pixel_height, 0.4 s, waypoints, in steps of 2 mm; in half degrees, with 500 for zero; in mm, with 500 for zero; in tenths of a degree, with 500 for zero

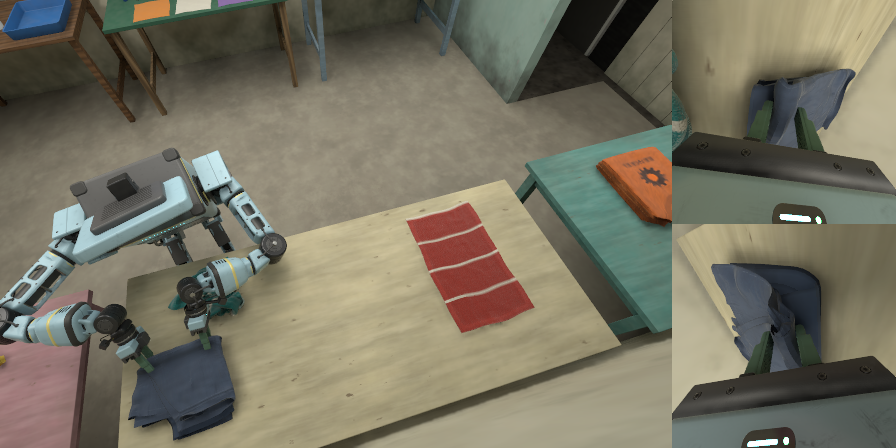R -666 1138 133, 36 76 -54, -28 64 72, 32. L -486 1136 202, 12 76 -64, 27 -64 -72, 32. Base. Camera 2000, -3 86 50, 100 4 0

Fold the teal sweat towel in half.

R148352435506500503507 L204330436505499502508 B500500500
